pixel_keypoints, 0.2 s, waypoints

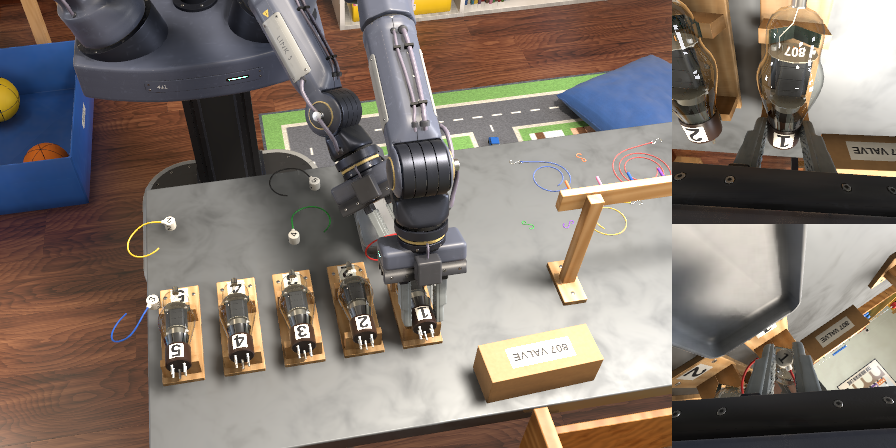R 97 30 1176, 45 89 -2, 85 -44 -30, 17. L 120 124 1083, 7 86 50, 99 -13 9, 34. Camera 1768, -1 -64 -77

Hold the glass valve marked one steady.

R528423499558532496570525501 L584522500591629498578633501
